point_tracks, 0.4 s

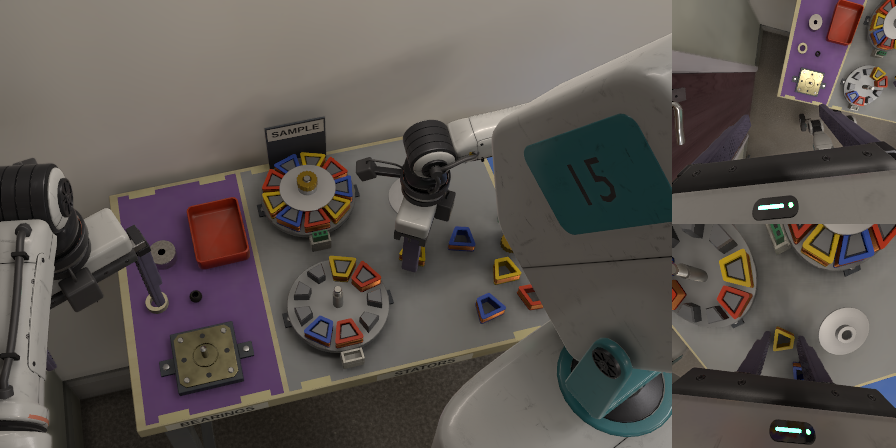R 126 39 1299, 1 54 84, 32 -80 51, 49. L -270 116 941, 1 53 85, 82 -49 30, 128. Camera 1140, -1 -53 -85
0: (420.1, 205.9, 1.198)
1: (408.1, 265.8, 1.282)
2: (419.9, 230.3, 1.317)
10: (71.2, 273.9, 0.840)
11: (157.5, 290.8, 0.964)
12: (41.2, 358.7, 0.919)

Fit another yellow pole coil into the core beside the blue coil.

0: (420.3, 206.0, 1.198)
1: (410.2, 259.7, 1.288)
2: (418.1, 236.0, 1.311)
10: (71.2, 274.0, 0.840)
11: (157.5, 290.9, 0.963)
12: (41.2, 358.8, 0.919)
